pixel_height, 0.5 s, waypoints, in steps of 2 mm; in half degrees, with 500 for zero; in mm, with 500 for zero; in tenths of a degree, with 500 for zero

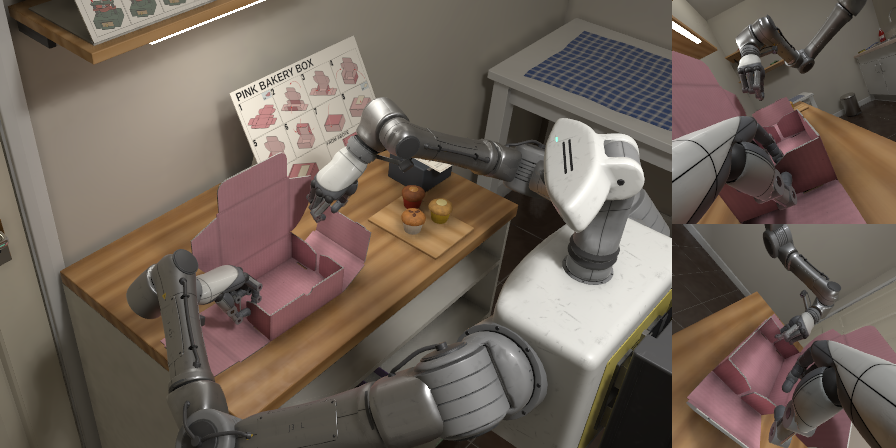R 16 1035 1326, -20 96 21, -71 1 -70, 10, tips 17 32 122, 18 69 123, 7 47 80, -11 44 71. L -134 1140 1147, 39 90 17, -58 39 -71, 0, tips 19 -44 122, 20 -61 124, 7 -48 68, -11 -47 60. Base. Camera 2040, 2 62 78, 100 -3 0

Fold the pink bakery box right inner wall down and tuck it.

R373194494480498508499t500500500i500500500m500500500r500500500 L249310449500500499501t501491496i501511495m500500500r500501501 B500500500
